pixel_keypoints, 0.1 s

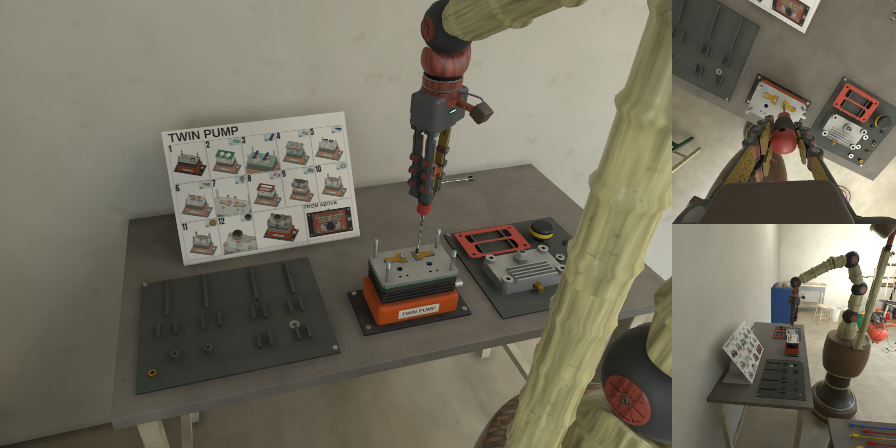R 167 -71 948, -1 81 59, 70 -42 58, 31. Base. Camera 1582, 0 -81 -59

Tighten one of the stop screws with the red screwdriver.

R600348504590448502594430505 B500500500
